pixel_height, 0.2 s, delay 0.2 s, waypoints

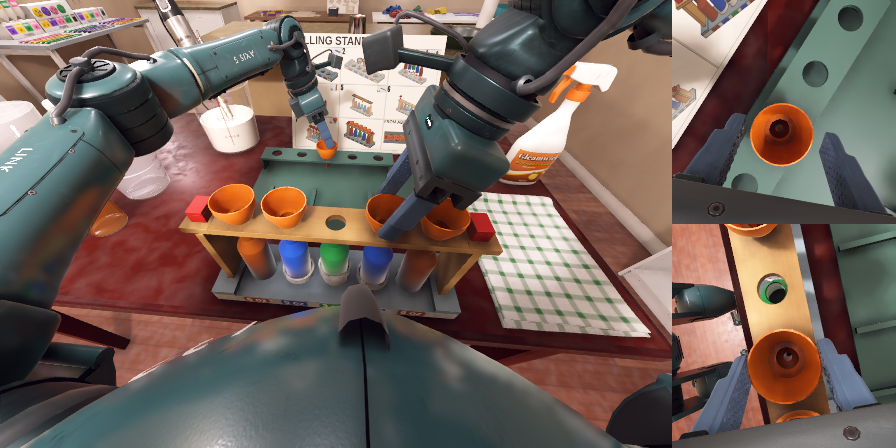R 64 196 188, -34 94 4, 9 -1 100, 55. L -26 291 543, 34 94 9, 26 -1 -97, 63. Base. Head 5 50. Camera 395, 0 76 65, 100 0 0

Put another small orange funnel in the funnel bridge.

R388209198499501500497 L325143079500501500500 B500500500 E500496
